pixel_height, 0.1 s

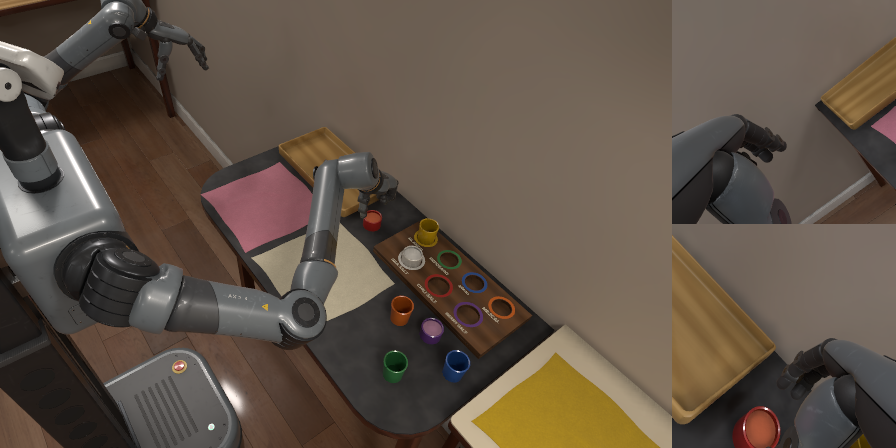R 134 885 884, 0 100 1, 65 -1 76, 62, tips 17 7 124, 27 86 125, 6 86 125, -13 40 67. L -370 693 1165, 0 100 0, -82 0 -58, 96, tips 17 13 122, 29 -106 123, 6 -107 125, -18 -107 121. Base. Camera 965, 3 74 68, 100 -4 0

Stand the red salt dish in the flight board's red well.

R373204078500500500501t500500500i500500500m500500500r500500500 L181068272 B500500500
